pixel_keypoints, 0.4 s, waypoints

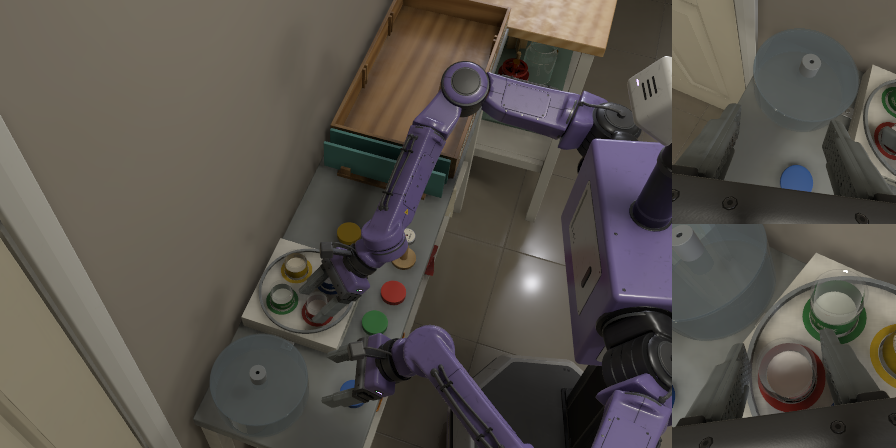R -45 160 1494, -66 64 39, -40 -75 53, 61. L -3 270 1288, -72 34 61, 10 -81 57, 73. Camera 1395, -1 -58 -82

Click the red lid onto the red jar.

R550538482513614485500564486 L551706500
